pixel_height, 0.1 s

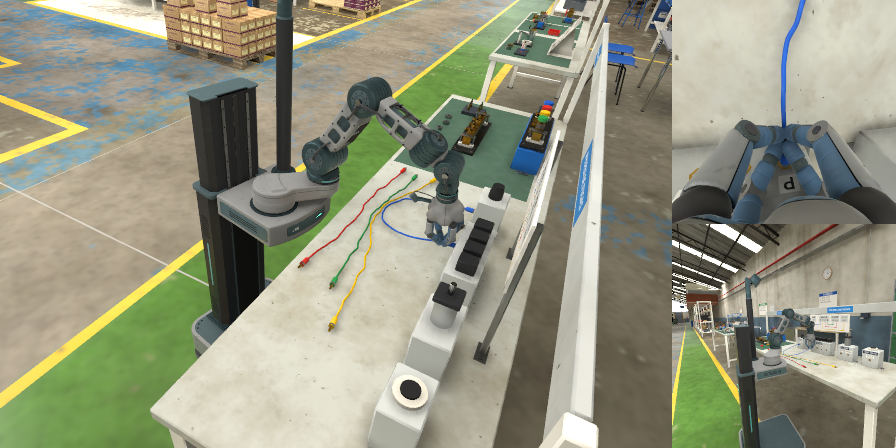R 390 798 1019, 18 98 7, 94 -19 27, 1, tips 0 -10 157, 12 0 159, 0 10 151, -10 0 158. Base. Camera 866, 5 60 80, 100 -8 0

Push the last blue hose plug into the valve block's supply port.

R444239070499501498499t500540465i445500438m500462461r553500439 B500500500
